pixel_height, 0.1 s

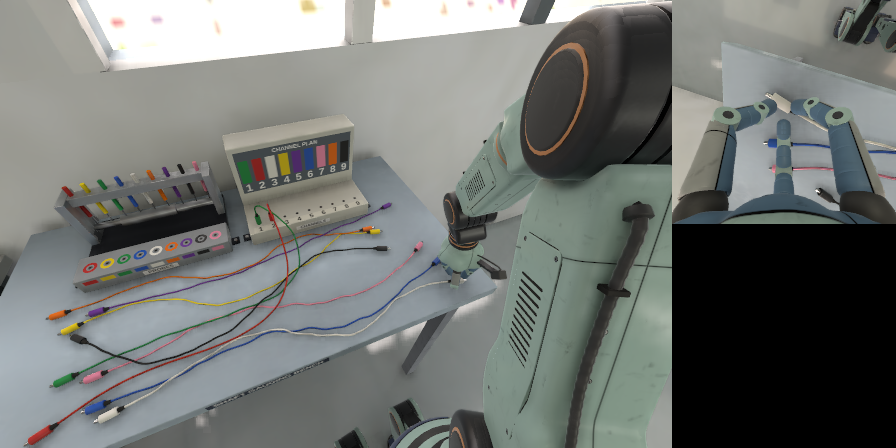R 308 598 382, 23 97 2, -97 23 -8, 20, tips 0 -18 147, 15 9 146, -16 9 147. Base. Camera 631, 0 73 69, 100 0 0

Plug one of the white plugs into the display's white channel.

R455277021500500501499t500500500i500500500m500500500 B500500500
